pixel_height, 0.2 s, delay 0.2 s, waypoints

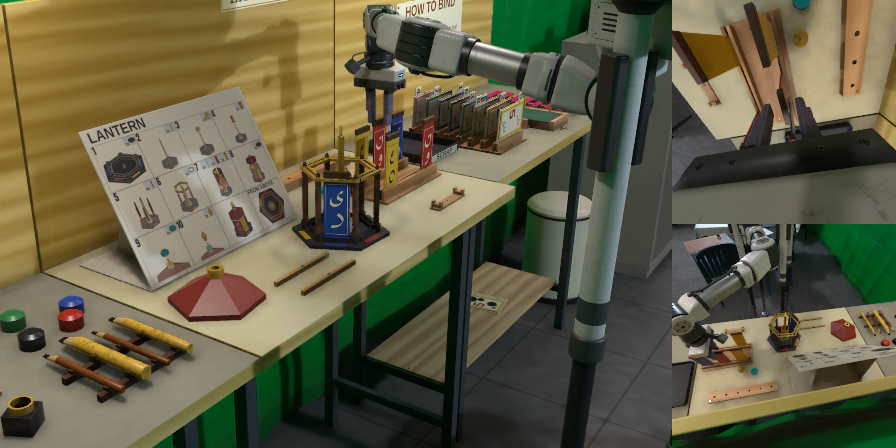R 101 524 1923, 2 100 -1, -82 2 58, 32. Base. Camera 677, 0 38 93, 100 0 0

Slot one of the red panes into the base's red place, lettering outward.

R378118152501501501500 B500500500
